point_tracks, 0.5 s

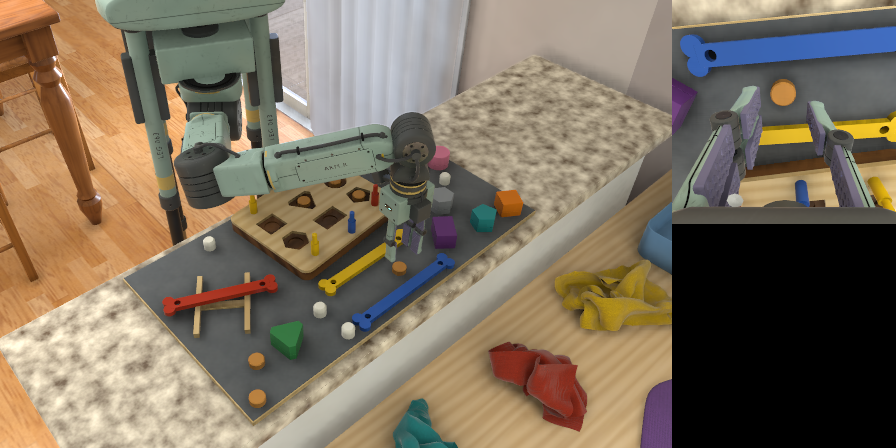R 123 42 1243, -1 73 68, -80 41 -44, 40. Base. Camera 954, 0 -74 -68
0: (405.6, 197.1, 1.161)
1: (412.3, 238.7, 1.257)
2: (388.5, 252.1, 1.230)
base: (0.000, 0.000, 0.000)

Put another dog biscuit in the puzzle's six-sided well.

0: (404.8, 203.4, 1.173)
1: (411.6, 244.4, 1.268)
2: (388.0, 257.7, 1.242)
